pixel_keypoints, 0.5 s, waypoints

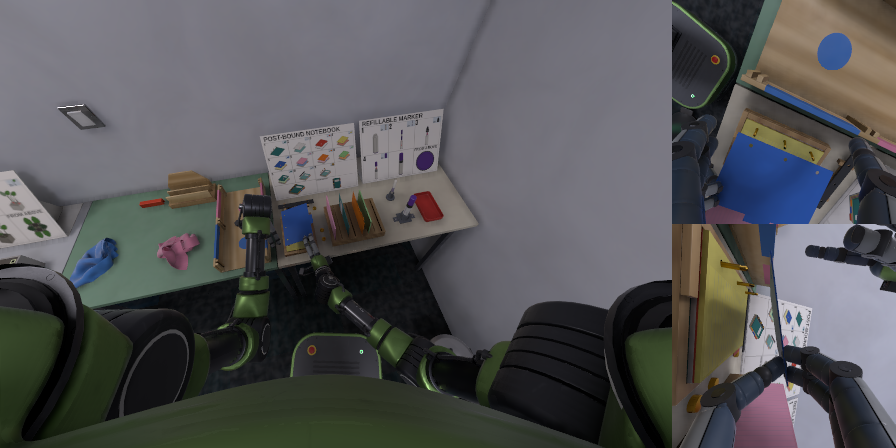R -108 57 896, -41 -82 39, -18 -35 -92, 0, tips 0 -6 144, 12 6 146, -12 6 146. L -265 19 866, 0 52 85, -55 -71 44, 126, tips 0 75 145, 12 -74 147, -12 -74 147. Base. Head 2 58. Camera 1648, 0 -52 -85

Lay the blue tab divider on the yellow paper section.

R484561507473522507472520507t500526483i500476486m500476486 L422479500 B500500500
